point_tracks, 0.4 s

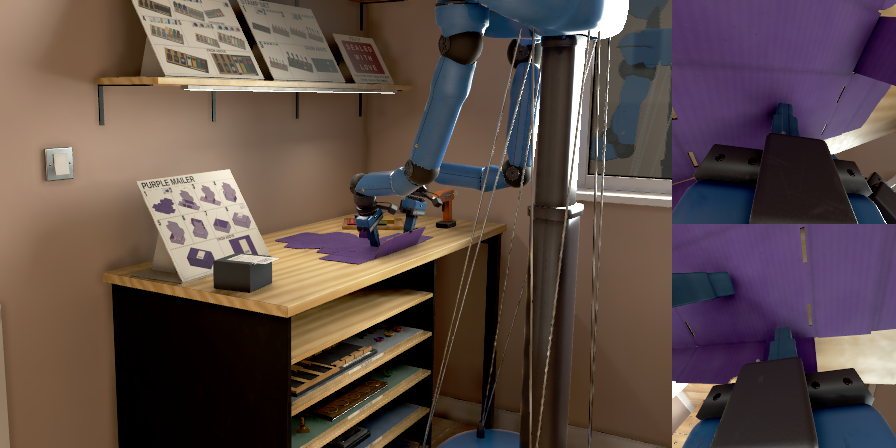R 239 39 2583, -21 97 9, 51 3 86, 0. L 129 62 2562, 21 83 51, 49 -54 68, 0. Base. Camera 493, 1 -99 -16
0: (414.4, 199.6, 2.572)
1: (405.1, 234.5, 2.574)
2: (407.7, 234.6, 2.592)
10: (367.0, 211.4, 2.501)
11: (375.3, 240.1, 2.569)
12: (372.6, 243.5, 2.555)
base: (0.000, 0.000, 0.000)

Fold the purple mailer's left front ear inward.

0: (397.7, 199.7, 2.583)
1: (390.7, 235.0, 2.580)
2: (393.5, 235.1, 2.598)
10: (367.3, 214.9, 2.503)
11: (375.8, 243.7, 2.569)
12: (373.1, 247.1, 2.556)
